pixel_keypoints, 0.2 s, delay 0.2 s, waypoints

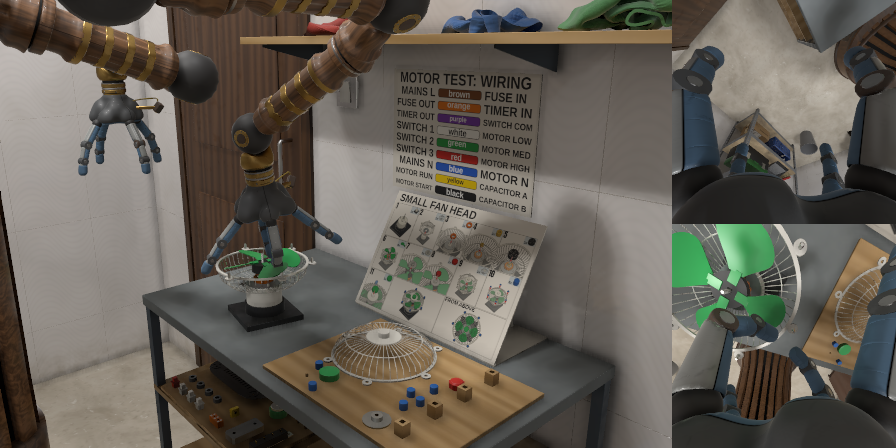R -134 79 1355, 12 92 37, 28 33 -90, 29, tips 0 -24 163, 145 0 158, 0 24 163, -144 0 159. L -569 -163 1662, 1 96 28, 77 17 -62, 195, tips 0 110 179, 110 0 179, 0 -110 179, -110 0 179. Base. Camera 634, -1 -96 -28

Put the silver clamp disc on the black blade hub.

R451509431457584430458598432t500500500i500500500m500500500r498500499 L282340500310414500265401500 B500500500
